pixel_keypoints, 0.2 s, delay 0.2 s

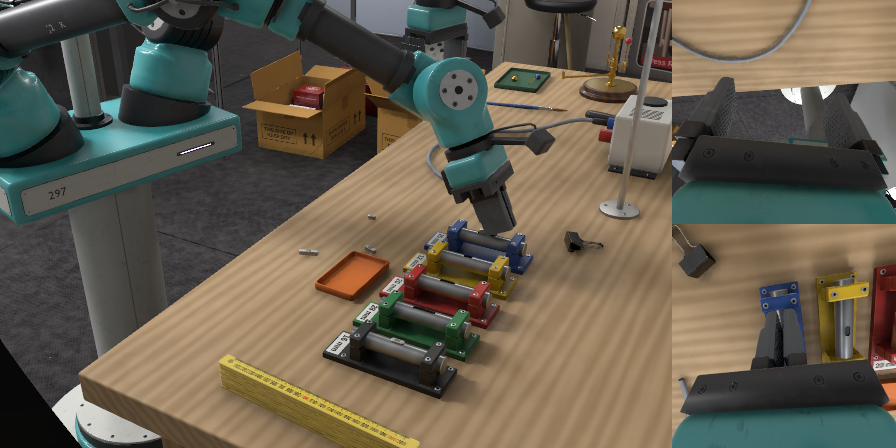R 220 -2 980, 38 91 16, -50 35 -79, 5. L 164 -261 1206, 1 88 47, -72 33 -61, 94. Camera 517, -1 -88 -47

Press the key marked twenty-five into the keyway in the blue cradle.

R630376502662495500658502504 L600156500
